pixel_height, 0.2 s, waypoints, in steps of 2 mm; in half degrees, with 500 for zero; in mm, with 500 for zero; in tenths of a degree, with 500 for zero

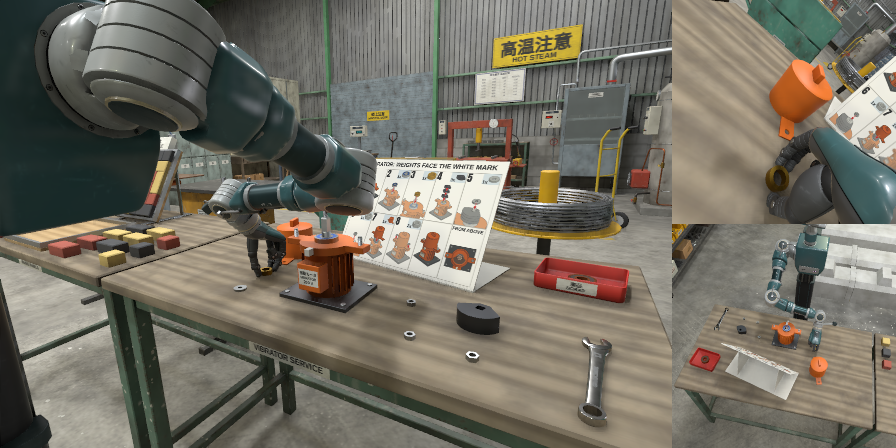R -193 324 905, 0 100 0, 55 0 84, 33, tips 15 22 124, 23 70 126, 7 71 126, -10 40 66, -21 39 60. Base. Camera 1190, -1 23 97, 100 4 0

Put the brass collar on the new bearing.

R265267433500500500492t500504500i500494500m500495500r500500500l501500500 B500500500
